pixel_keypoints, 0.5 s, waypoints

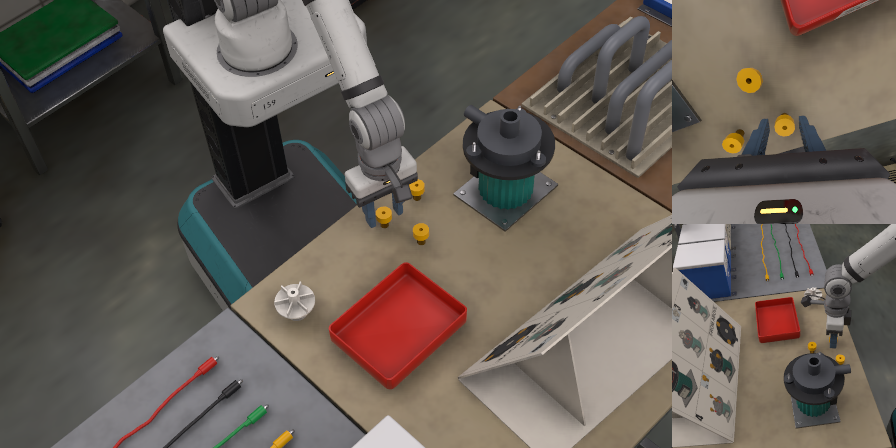R 82 -19 1712, 9 61 78, -88 41 -22, 42. Camera 1368, -9 -62 -78

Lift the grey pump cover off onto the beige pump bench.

R543393485564453486531475486
